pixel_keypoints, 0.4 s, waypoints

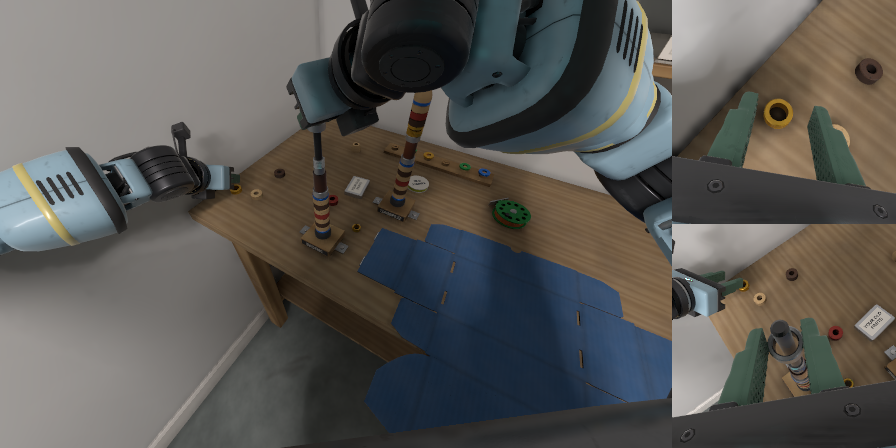R -27 -151 363, -40 -6 91, 84 -41 34, 27. L -266 -111 623, 6 -15 99, 100 6 -5, 41. Base. Head -6 49. Camera 1259, 0 -66 -75

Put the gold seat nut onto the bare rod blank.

R518347628469388595493376587 L360429500402431500377429500 B499500500 E500500
